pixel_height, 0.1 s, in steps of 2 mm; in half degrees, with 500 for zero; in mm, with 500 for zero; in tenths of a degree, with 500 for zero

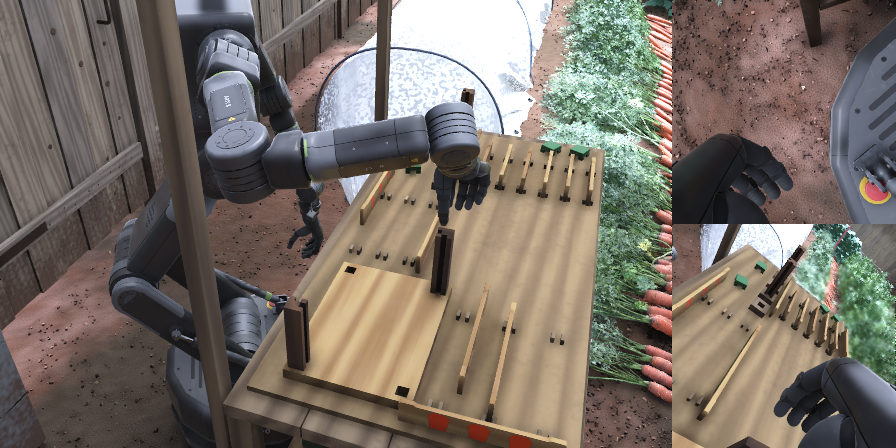R 183 611 914, 0 100 1, 40 -1 92, 36, tips 15 21 124, 21 72 126, 4 72 125, -12 73 122, -28 75 109. L -132 1260 1659, -65 76 -6, -76 -65 -5, 42, tips 15 -18 125, 21 -75 125, 4 -75 125, -12 -76 122, -27 -78 109. Base. Camera 1672, -1 57 82, 100 1 0

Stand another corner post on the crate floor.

R451201530499521500501t499500500i500500500m500500500r500500500l500500500 L297249206500500500499t500500499i500500500m500500500r500500500l500500500 B500500500
